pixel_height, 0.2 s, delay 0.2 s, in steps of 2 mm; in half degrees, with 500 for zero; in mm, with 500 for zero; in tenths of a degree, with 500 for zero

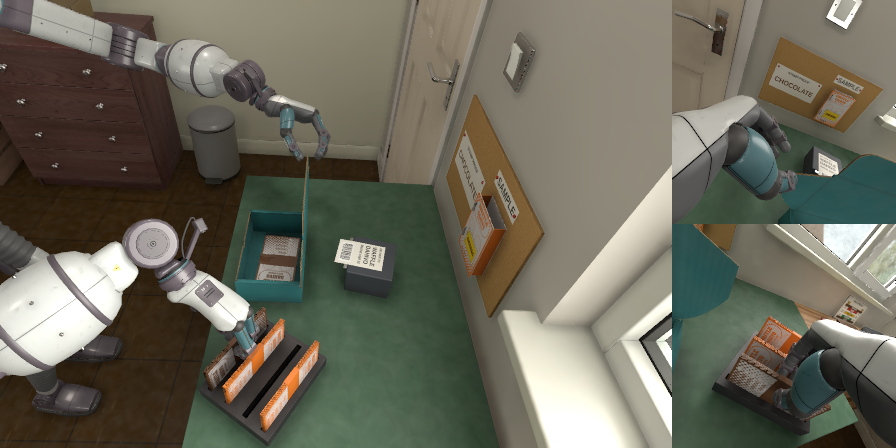R -145 735 396, 9 99 -6, 84 -11 -53, 15, tips 21 41 153, 30 76 155, 6 76 154. L -27 617 857, 28 57 -77, -94 0 -34, 31, tips 22 -32 153, 30 -83 154, 6 -83 155. Base. Camera 1570, 5 71 70, 100 -7 0

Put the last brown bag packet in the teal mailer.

R235337418500500500485t500506500i500492499m499493500 Lt500501500m500501500 B500500500
